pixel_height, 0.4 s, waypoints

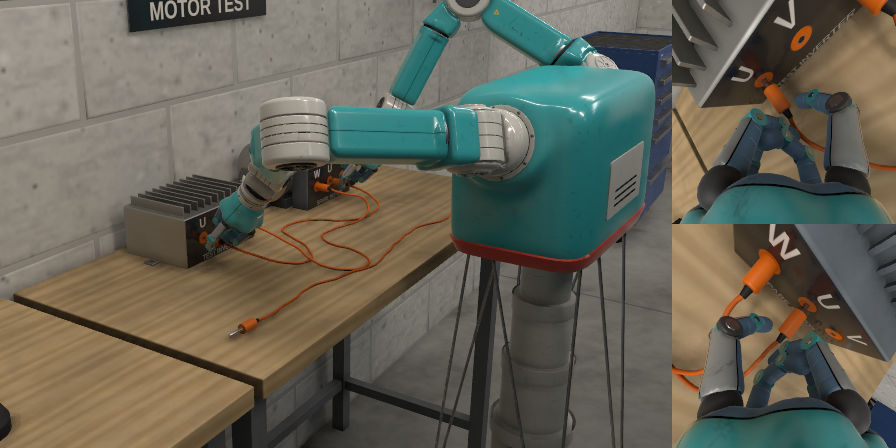R 32 549 1820, -46 85 28, 52 0 85, 35, tips 0 -25 121, -12 0 96, 0 23 123, 17 0 76. L -213 548 1425, -51 80 33, 53 -1 84, 36, tips 0 25 121, -12 0 97, 0 -24 123, 17 0 76. Base. Camera 600, 0 34 94, 100 -1 0

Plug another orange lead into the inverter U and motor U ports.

R347182050500500500499t500500500i494500488m500500499r500500503 L220242052500500500499t500500500i494500488m500500500r500500503 B500500500
